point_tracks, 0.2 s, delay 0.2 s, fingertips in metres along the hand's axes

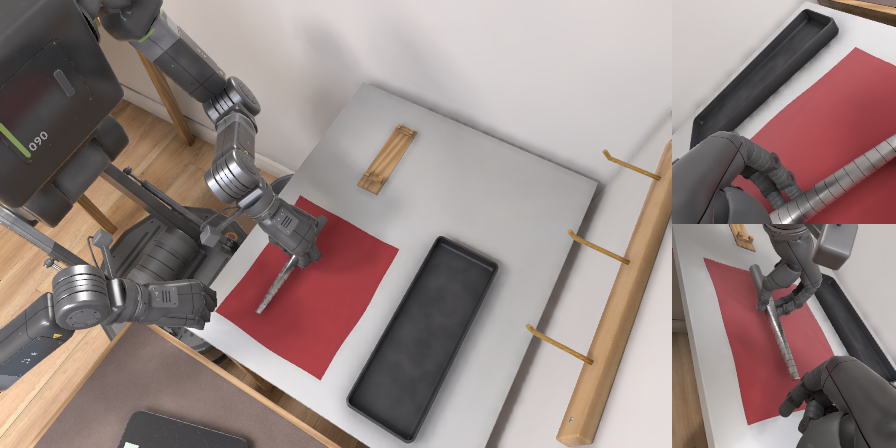R -251 153 878, 5 44 89, 97 -23 5, 22, tips 15 21 124, 15 73 125, 6 43 74, -10 40 66, -22 39 60. L -73 62 952, 9 42 90, -85 -45 29, 16, tips 15 -27 124, 25 -58 125, 5 -59 125, -10 -42 56, -22 -41 51. Base. Camera 908, -3 -45 -89
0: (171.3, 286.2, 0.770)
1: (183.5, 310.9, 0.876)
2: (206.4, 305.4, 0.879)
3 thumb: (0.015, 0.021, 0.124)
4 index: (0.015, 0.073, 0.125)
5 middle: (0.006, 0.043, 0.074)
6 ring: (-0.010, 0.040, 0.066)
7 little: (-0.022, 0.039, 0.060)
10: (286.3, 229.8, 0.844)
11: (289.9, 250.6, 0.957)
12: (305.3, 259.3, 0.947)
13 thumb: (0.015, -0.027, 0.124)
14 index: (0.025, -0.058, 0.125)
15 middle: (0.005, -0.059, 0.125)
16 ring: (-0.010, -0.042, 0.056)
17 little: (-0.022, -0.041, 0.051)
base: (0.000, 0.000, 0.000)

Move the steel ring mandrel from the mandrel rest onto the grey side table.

0: (171.1, 286.2, 0.770)
1: (183.4, 311.0, 0.877)
2: (206.2, 305.5, 0.879)
3 thumb: (0.015, 0.021, 0.125)
5 middle: (0.006, 0.044, 0.074)
7 little: (-0.021, 0.039, 0.060)
10: (284.3, 236.4, 0.855)
11: (290.9, 258.1, 0.966)
12: (299.9, 263.2, 0.960)
13 thumb: (0.018, -0.056, 0.114)
14 index: (0.022, -0.044, 0.119)
15 middle: (0.005, -0.045, 0.118)
16 ring: (-0.011, -0.042, 0.056)
17 little: (-0.021, -0.040, 0.051)
